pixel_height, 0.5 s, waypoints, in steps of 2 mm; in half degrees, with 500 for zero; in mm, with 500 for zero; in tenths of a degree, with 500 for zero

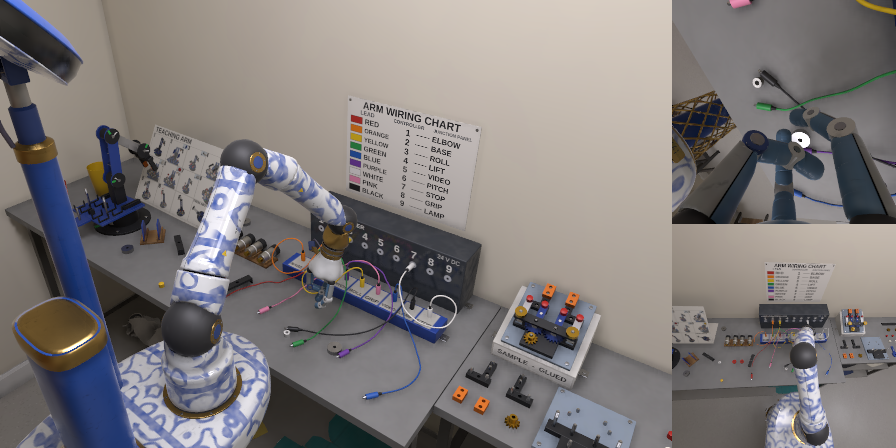R -47 930 1106, -27 96 -6, 96 27 -2, 24, tips 0 29 102, 14 8 146, -14 8 146. Base. Camera 1841, 0 53 85, 100 -1 0

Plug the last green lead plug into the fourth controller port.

R309327425503446513501t500500499i500500500m500500500 B500500500
